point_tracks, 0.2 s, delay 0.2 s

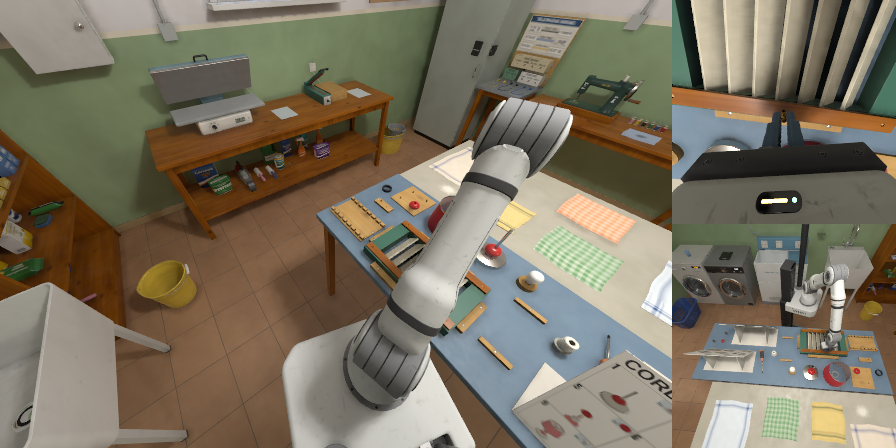R 408 87 844, 0 66 75, -75 -49 43, 8. Base. Camera 772, 0 -66 -75
0: (456.1, 225.4, 0.754)
1: (446.8, 248.2, 0.838)
2: (439.6, 244.2, 0.850)
base: (0.000, 0.000, 0.000)

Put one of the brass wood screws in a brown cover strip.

0: (455.3, 226.7, 0.759)
1: (445.1, 248.6, 0.844)
2: (440.0, 245.8, 0.853)
